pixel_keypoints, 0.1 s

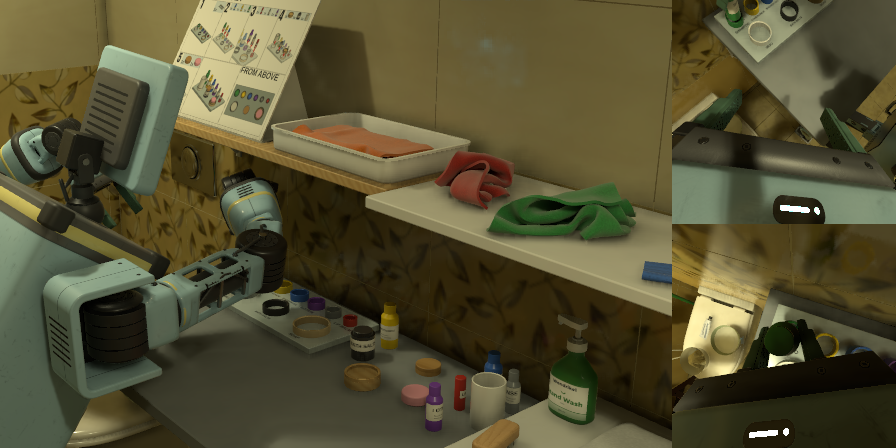R -163 64 2178, 18 67 72, 94 11 -34, 37. L -457 -19 2051, 59 80 8, -27 30 -91, 110. Base. Camera 832, 0 -95 -31

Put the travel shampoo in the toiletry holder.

R415489500419540500439543501 L254418500
